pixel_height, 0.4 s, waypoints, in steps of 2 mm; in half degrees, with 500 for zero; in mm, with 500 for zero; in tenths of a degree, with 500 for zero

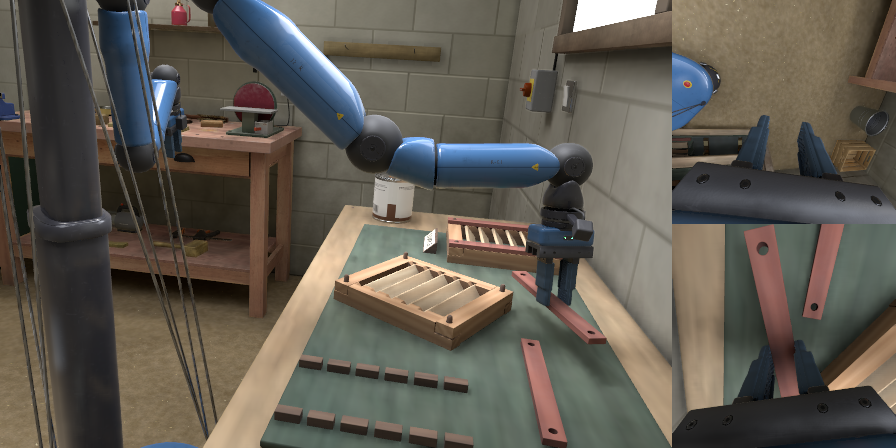R 394 368 837, 2 99 -14, -99 0 -13, 28. L -481 297 1630, -1 97 25, 19 -25 95, 37. Base. Camera 1388, 2 30 96, 100 -6 0

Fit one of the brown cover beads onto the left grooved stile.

R481263515500445500473 L173150545 B500500500
